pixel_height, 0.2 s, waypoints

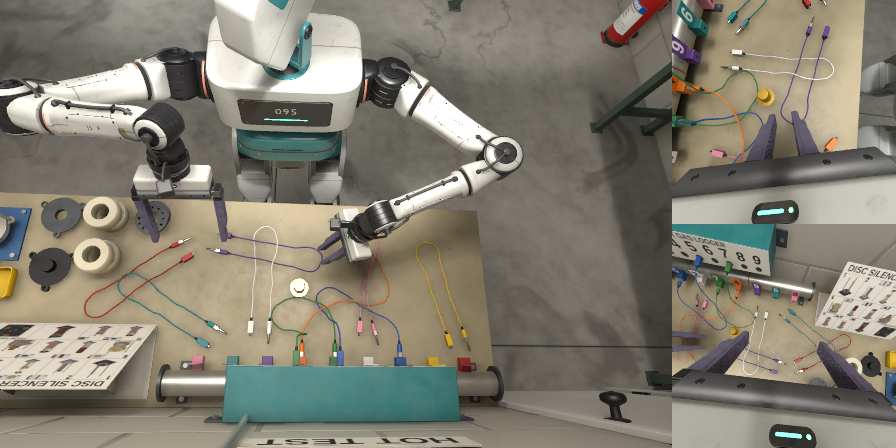R -231 836 251, 2 90 -44, -100 0 -4, 128. L 69 1083 278, -43 89 -12, -26 0 96, 29. Base. Camera 1214, 9 94 32, 100 -9 0

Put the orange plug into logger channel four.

R189233377 L328247130500518500500 B500500500
